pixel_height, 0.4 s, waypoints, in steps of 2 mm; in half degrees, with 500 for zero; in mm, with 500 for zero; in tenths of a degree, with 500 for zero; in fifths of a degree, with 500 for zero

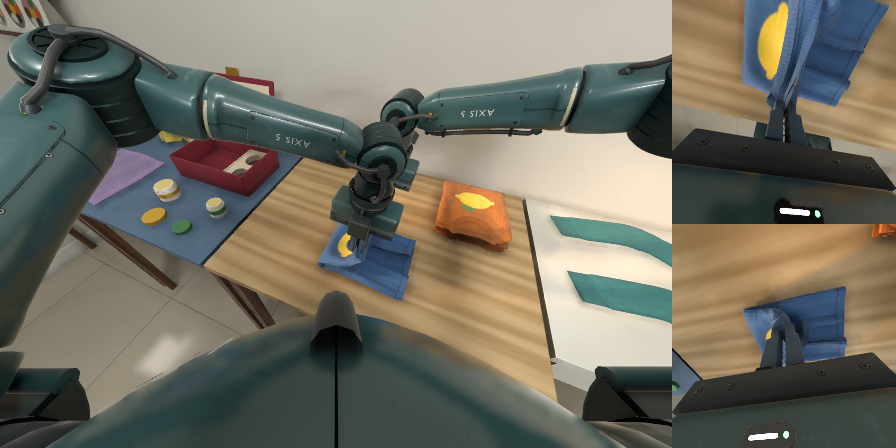R 102 367 392, -5 100 3, 91 6 -41, 6. L 45 366 265, -6 100 2, 92 6 -40, 4. Base. Head 0 49. Camera 1288, 0 75 66, 100 0 0

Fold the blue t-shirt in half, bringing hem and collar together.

R377201461500500500501 L357244461500500499496 B498495500
